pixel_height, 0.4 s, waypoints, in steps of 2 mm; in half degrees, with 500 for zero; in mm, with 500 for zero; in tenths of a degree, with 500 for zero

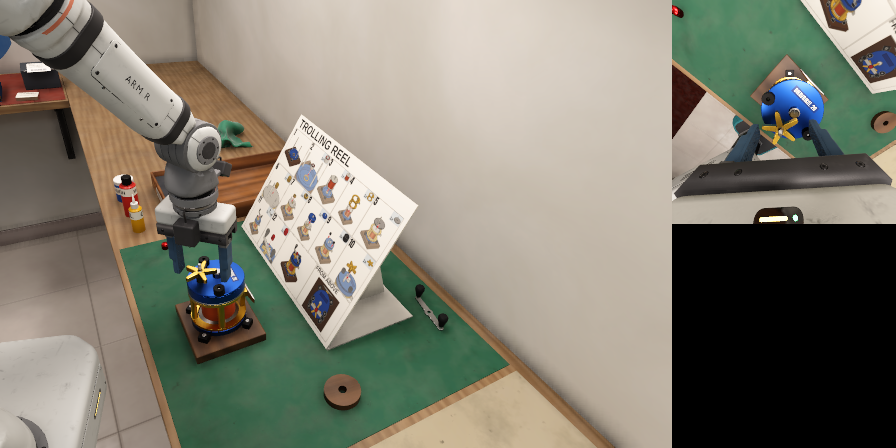R -185 504 602, 0 100 0, 98 0 -19, 70. Base. Camera 1450, 4 55 83, 100 -7 0

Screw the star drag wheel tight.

R201267472500392500500
